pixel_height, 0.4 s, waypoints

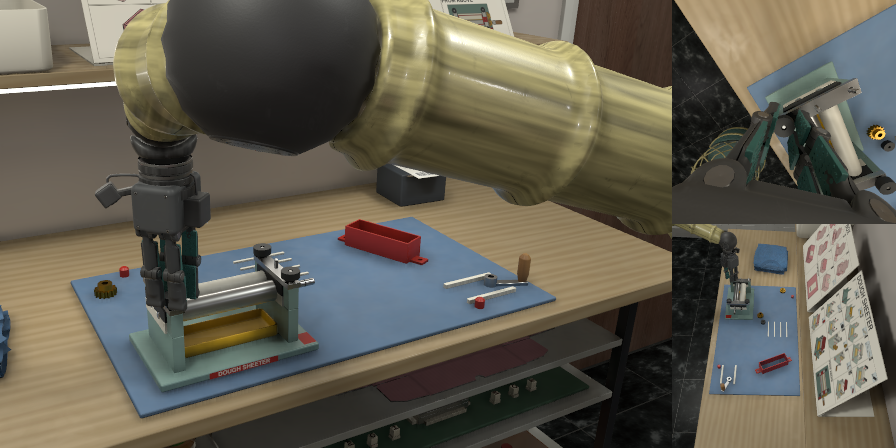R -195 422 838, 0 100 0, 25 0 97, 23. Base. Camera 562, 1 37 93, 100 -3 0

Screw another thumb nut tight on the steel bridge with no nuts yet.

R172288139500592500495 B500500500
